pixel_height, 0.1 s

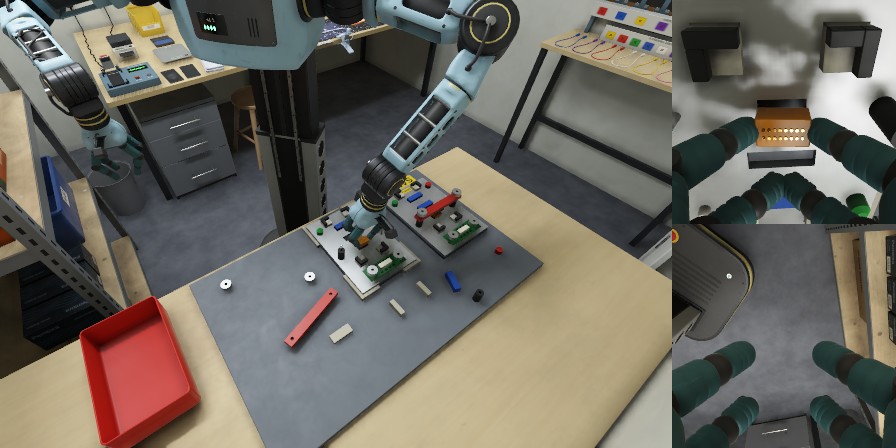R -525 523 656, -3 100 9, -93 0 -37, 31, tips 19 -23 131, 19 24 131, -19 24 131, -19 -23 131. L 54 658 551, -18 97 13, -82 -7 -57, 24, tips 19 20 130, 19 -21 131, -19 -5 130, -19 5 130. Base. Camera 716, -1 75 66, 100 1 0

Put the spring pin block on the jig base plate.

R125167193500500500501t500499500i500500500m500500500r500501500 L358234056505501502485t500489496i500520493m500518491r500482491 B500500500
